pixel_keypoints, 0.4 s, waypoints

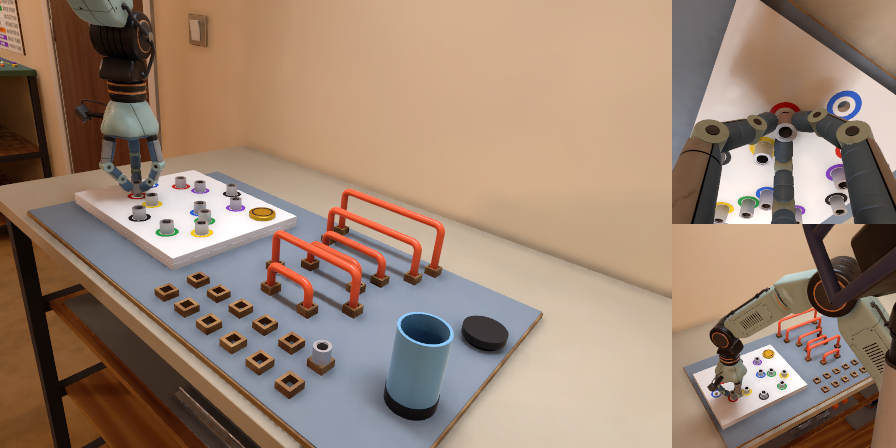R -364 -75 838, -9 91 41, 64 -26 72, 15, tips 0 -15 145, 14 8 146, -14 7 146. Base. Camera 362, 9 -91 -40

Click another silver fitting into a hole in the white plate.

R294346504295445510307441498t500508497i488494494m513495494 B500500500
